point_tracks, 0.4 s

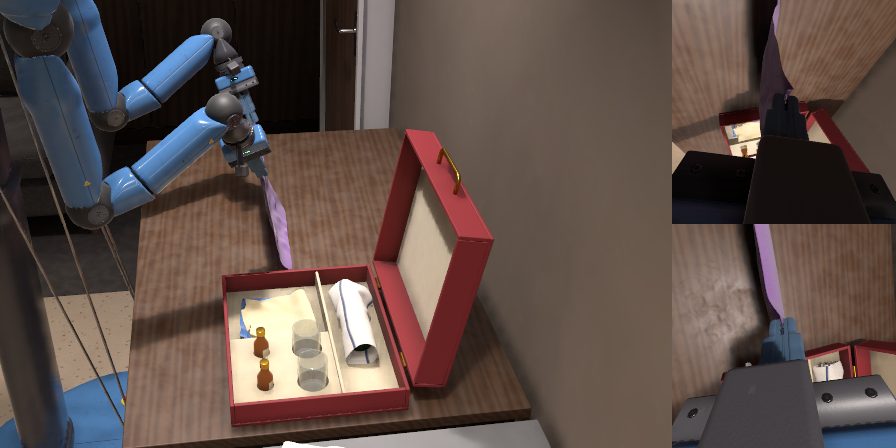R -170 -121 1904, 25 47 85, 93 -37 -7, 2. L -209 -264 2129, 37 90 21, 93 -37 -7, 2. Base. Camera 1172, 1 -85 -53
0: (240.8, 139.1, 1.803)
1: (254.7, 170.6, 1.905)
2: (263.8, 166.9, 1.903)
10: (232.2, 72.5, 2.103)
11: (255.4, 116.0, 2.128)
12: (247.4, 119.2, 2.130)
base: (0.000, 0.000, 0.000)

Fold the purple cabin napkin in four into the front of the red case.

0: (219.8, 147.0, 1.801)
1: (232.9, 178.5, 1.903)
2: (241.3, 175.6, 1.902)
10: (214.4, 78.9, 2.096)
11: (236.2, 123.0, 2.127)
12: (227.0, 126.2, 2.128)
